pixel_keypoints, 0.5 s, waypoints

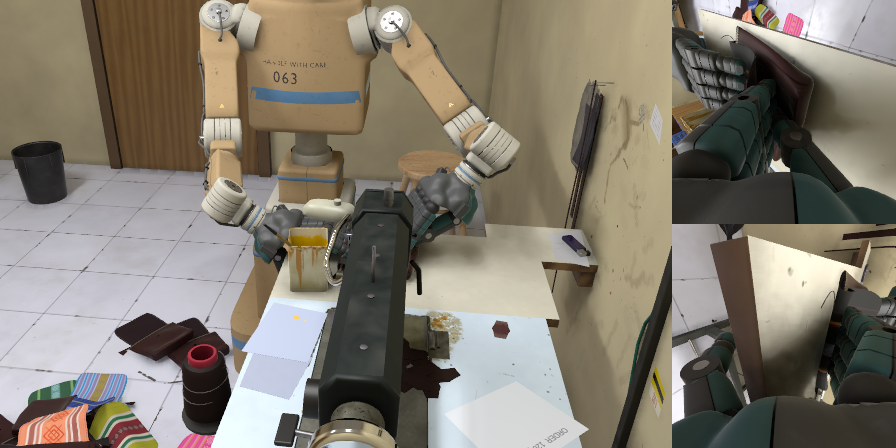R -14 96 1326, 82 55 17, 56 -69 -46, 142, tips 0 -84 180, 43 84 183, 14 84 183, -14 84 183, -43 84 183. L 148 46 1277, -61 74 30, 79 50 36, 0, tips 0 -15 184, 43 -22 197, 14 -22 197, -14 -22 197, -43 -22 197. Camera 1419, 0 -88 -47

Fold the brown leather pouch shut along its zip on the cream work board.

R447526504473604503512538507t500500500i500494502m500494502r500494502l500494502 L608470502574538503566531503t500447454i500556477m500555477r500507499l500556477
